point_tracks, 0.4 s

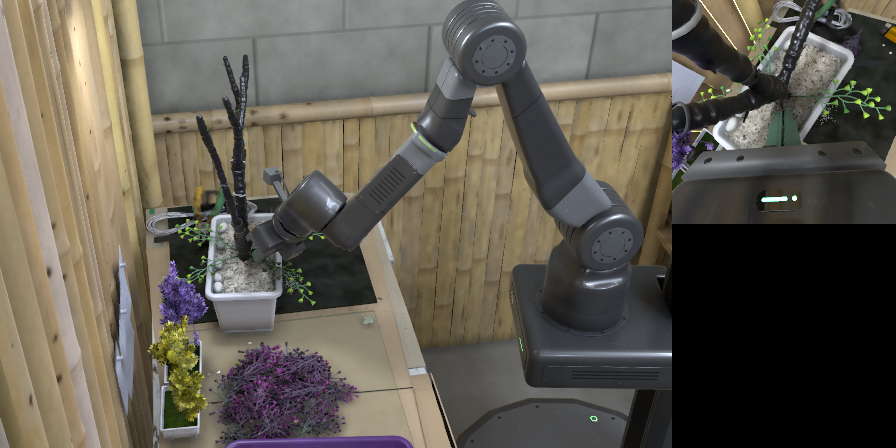R -133 53 1679, -44 41 80, 74 -33 58, 2. Base. Camera 1906, 0 -81 -59
0: (287.3, 225.4, 1.584)
1: (255.2, 255.2, 1.673)
2: (264.7, 251.0, 1.686)
base: (0.000, 0.000, 0.000)

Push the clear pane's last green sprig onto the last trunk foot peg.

0: (285.3, 224.8, 1.586)
1: (253.6, 254.4, 1.676)
2: (262.5, 250.5, 1.688)
